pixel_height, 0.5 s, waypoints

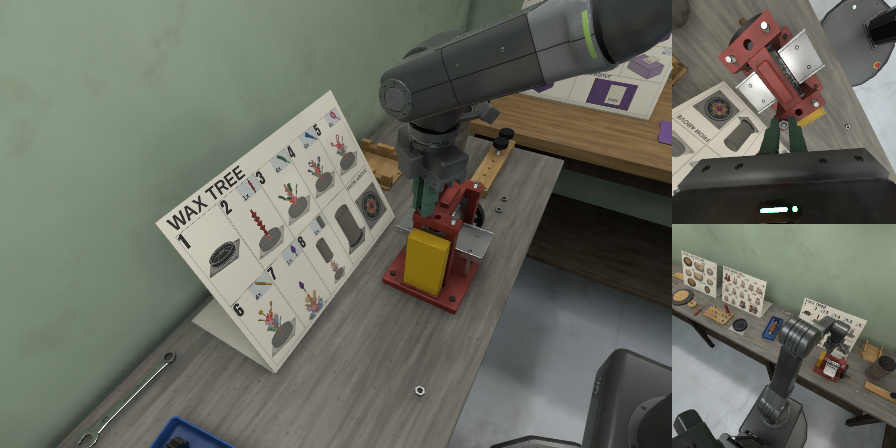R 119 446 500, 0 100 0, 44 0 -90, 12. Camera 626, -3 69 72, 100 5 0

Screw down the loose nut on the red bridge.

R422204181500634500494
